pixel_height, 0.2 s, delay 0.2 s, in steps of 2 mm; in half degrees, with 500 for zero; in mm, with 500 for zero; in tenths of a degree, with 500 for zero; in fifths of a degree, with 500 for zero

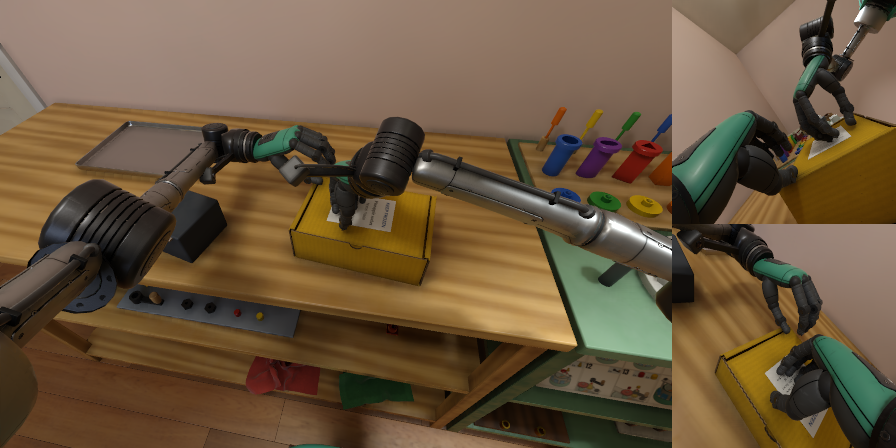R 4 381 368, -9 100 1, -19 -2 98, 26, tips 15 28 124, 21 65 125, 4 73 127, -13 66 122, -27 69 109. L -32 371 469, 79 58 -19, -57 81 13, 21, tips 16 -29 124, 21 -65 125, 4 -65 126, -13 -66 122, -28 -68 109. Base. Head 9 43. Camera 1337, -1 74 67, 100 1 0

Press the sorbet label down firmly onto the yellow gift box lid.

R364223476498500500496t500500500i500500500m499491498r500500500l500501500 L321175480500500500518t496518501i500500500m500500500l500500500
